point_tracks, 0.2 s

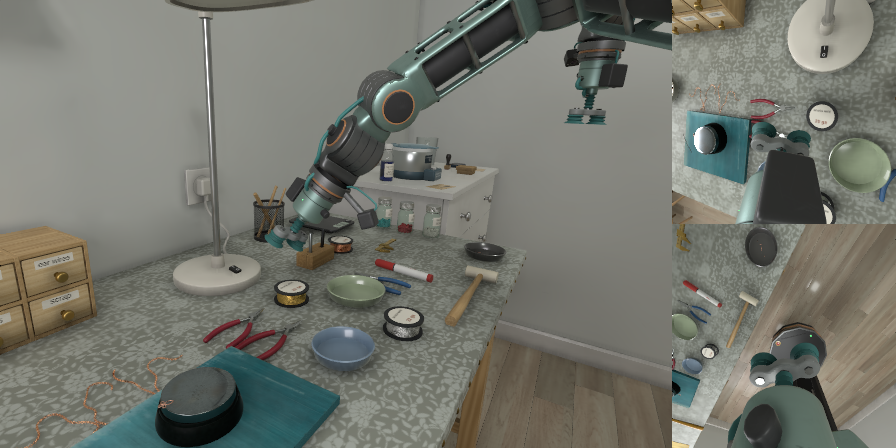R 448 -180 709, -4 96 28, 97 -3 23, 40. L -82 31 630, -58 76 28, 59 16 79, 40. Camera 336, 4 -96 -28
0: (598.8, 51.0, 0.675)
1: (570.1, 122.5, 0.702)
2: (597.6, 123.5, 0.716)
10: (326.7, 182.9, 0.596)
11: (296.1, 244.4, 0.653)
12: (270.0, 239.9, 0.606)

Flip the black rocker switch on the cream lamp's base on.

0: (598.8, 50.9, 0.675)
1: (570.1, 122.4, 0.701)
2: (597.6, 123.4, 0.715)
10: (311.7, 184.7, 0.644)
11: (278.2, 238.8, 0.700)
12: (255.3, 234.1, 0.649)
